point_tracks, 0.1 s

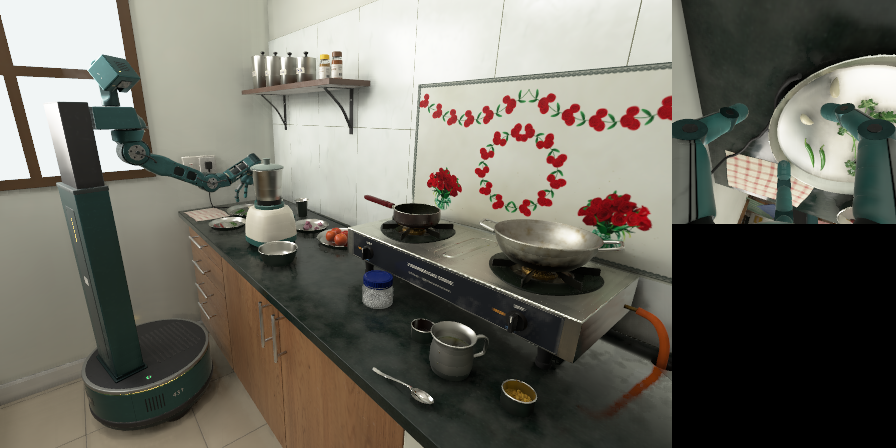R -502 -142 1956, -20 92 33, 34 38 -86, 95, tips 0 -55 153, 49 28 152, -49 28 152. Base. Camera 503, 0 -95 -30
0: (248.2, 177.1, 1.917)
1: (244.5, 194.6, 2.006)
2: (246.8, 201.0, 1.907)
3: (0.000, -0.055, 0.153)
4: (0.049, 0.028, 0.152)
5: (-0.049, 0.028, 0.152)
base: (0.000, 0.000, 0.000)

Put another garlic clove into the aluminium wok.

0: (250.2, 175.3, 1.904)
1: (248.2, 194.3, 1.984)
2: (251.4, 198.9, 1.899)
3: (0.000, -0.050, 0.153)
4: (0.039, 0.022, 0.151)
5: (-0.038, 0.022, 0.151)
